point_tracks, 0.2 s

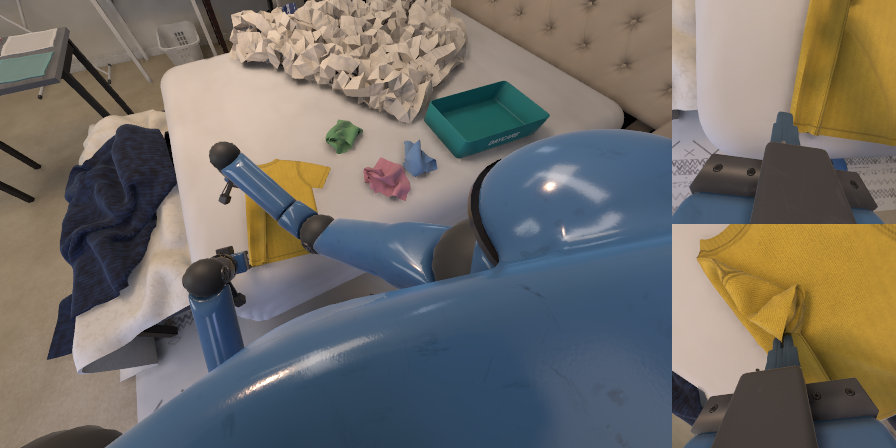R -290 -113 796, -2 28 96, 98 20 -4, 3. L -286 103 666, -13 -1 99, 97 -23 12, 0. Base. Camera 691, 0 -48 -88
0: (240.1, 175.0, 0.680)
1: (250.2, 190.7, 0.796)
2: (256.4, 191.9, 0.795)
10: (224.1, 266.0, 0.547)
11: (242.1, 257.0, 0.667)
12: (235.3, 258.6, 0.664)
base: (0.000, 0.000, 0.000)

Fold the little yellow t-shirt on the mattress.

0: (244.5, 169.2, 0.670)
1: (251.6, 185.8, 0.785)
2: (257.8, 186.9, 0.785)
10: (224.2, 265.9, 0.547)
11: (242.2, 256.9, 0.667)
12: (235.2, 258.6, 0.664)
